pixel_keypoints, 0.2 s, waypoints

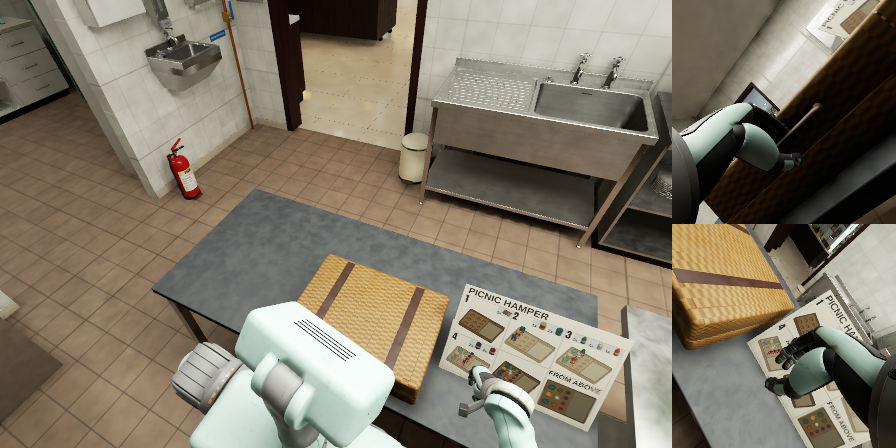R 346 415 889, 4 71 70, 13 -70 71, 22, tips 13 22 104, 18 56 105, 3 57 105. L 5 436 1073, 35 7 93, -30 95 4, 22, tips 13 -22 104, 17 -57 105, 3 -57 105. Base. Camera 1944, -5 -71 -70

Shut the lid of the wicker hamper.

R648714500637760497635730503t500500500i500501500m500500500 L483736486496727487502703487t500499501i500500500m500499500 B500500500
